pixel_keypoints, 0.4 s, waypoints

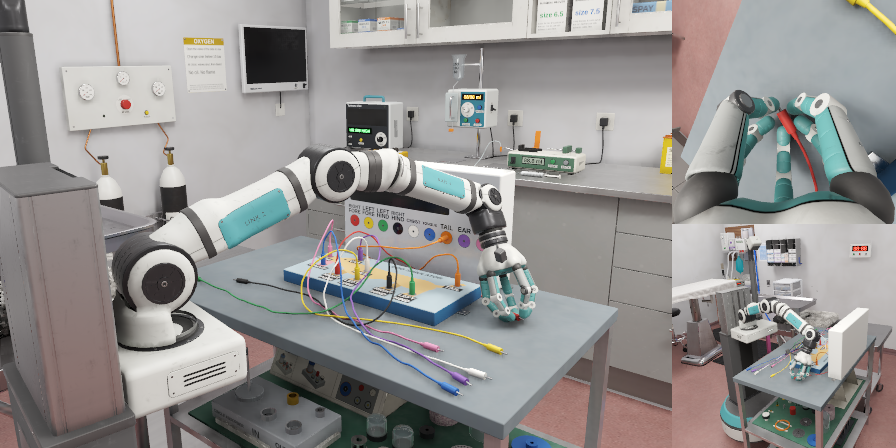R 382 190 1256, 23 95 -22, -36 29 89, 28, tips 0 -23 147, 19 -6 146, 13 17 146, -13 17 146, -19 -6 146. Base. Camera 537, -2 -97 -26

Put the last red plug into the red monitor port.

R646558526681619509670633499i499499501m499499500r501500500l500500500 B500500500
